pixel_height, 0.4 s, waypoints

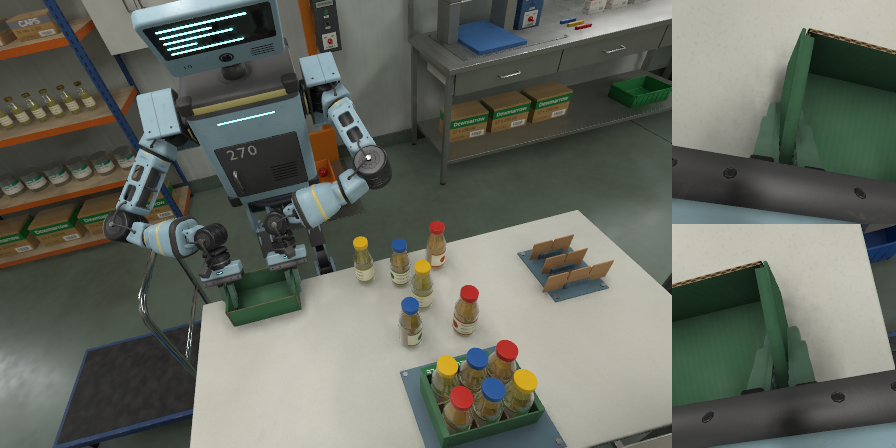R -436 843 607, 10 85 -51, -98 0 -19, 9. L -249 848 648, 10 86 -51, -98 0 -19, 9. Base. Camera 878, -10 68 73, 99 15 0

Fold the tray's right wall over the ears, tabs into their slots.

R233306022501501500499 L295287028500501500491 B500500500
